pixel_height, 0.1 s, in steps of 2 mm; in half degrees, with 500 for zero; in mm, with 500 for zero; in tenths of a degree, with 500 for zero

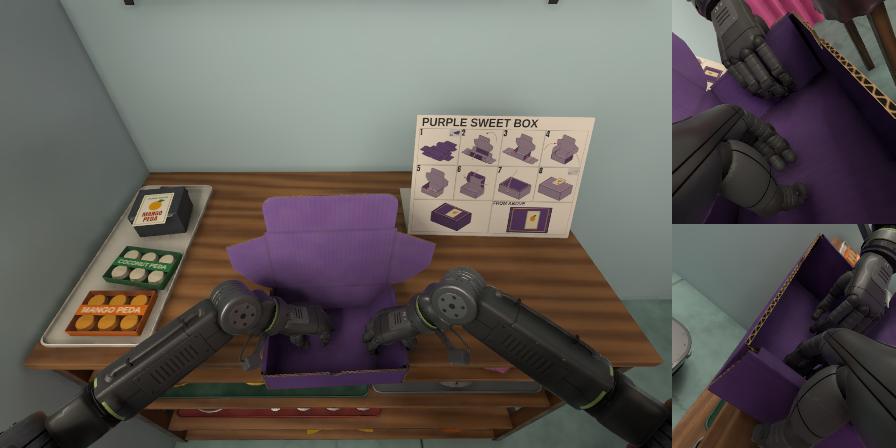R 103 603 249, 9 100 0, -100 9 4, 48, tips 13 8 104, 18 68 105, 3 69 105, -10 68 102, -23 70 92. L -42 614 268, 12 99 1, -96 12 -23, 20, tips 13 -23 104, 18 -55 106, 4 -56 105, -11 -56 102, -24 -58 91. Base. Camera 1471, 0 72 69, 100 0 0

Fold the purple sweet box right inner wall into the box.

R391348431500498499496t500504500i500496500m501499500r500497500l500496499 L314344423499500499508t503508502i500500500m500500500r500500501l500500500 B500500500
